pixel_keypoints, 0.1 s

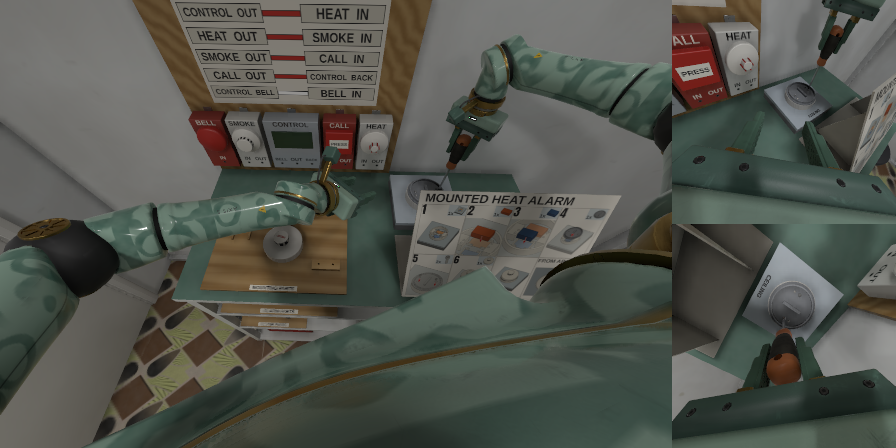R 319 -189 645, 0 55 84, -71 -59 38, 33. L 58 -84 586, 62 -24 74, 69 61 -39, 54. Base. Camera 1512, 0 -54 -84

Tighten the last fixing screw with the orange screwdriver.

R642327505629395513612388496 L491457500 B500500500
